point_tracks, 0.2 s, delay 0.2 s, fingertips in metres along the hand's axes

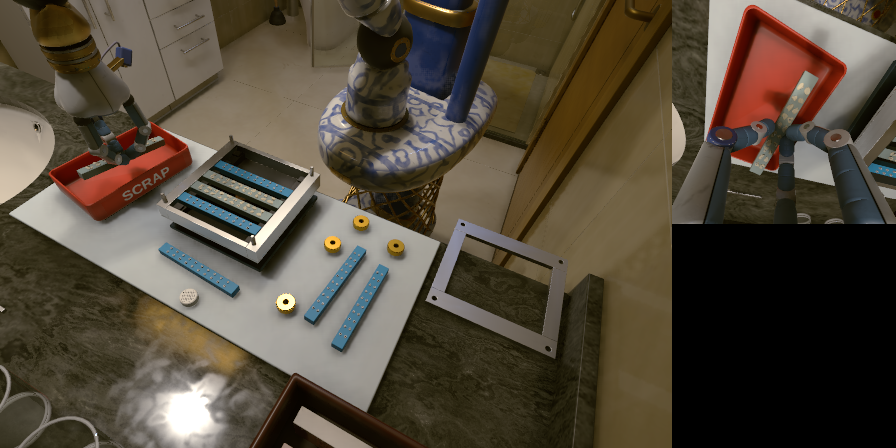R -340 -113 601, -4 64 77, 77 51 -39, 10, tips 0 -20 147, 9 7 143, -5 7 146. Camera 481, 4 -64 -77
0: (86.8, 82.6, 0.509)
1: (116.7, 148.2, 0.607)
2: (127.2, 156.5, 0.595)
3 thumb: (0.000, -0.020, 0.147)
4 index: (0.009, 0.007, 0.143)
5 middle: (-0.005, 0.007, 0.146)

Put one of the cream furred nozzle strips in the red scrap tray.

0: (90.1, 88.0, 0.515)
1: (120.2, 153.5, 0.611)
2: (127.2, 159.0, 0.603)
3 thumb: (0.000, -0.011, 0.143)
4 index: (0.007, 0.004, 0.141)
5 middle: (0.000, -0.003, 0.141)
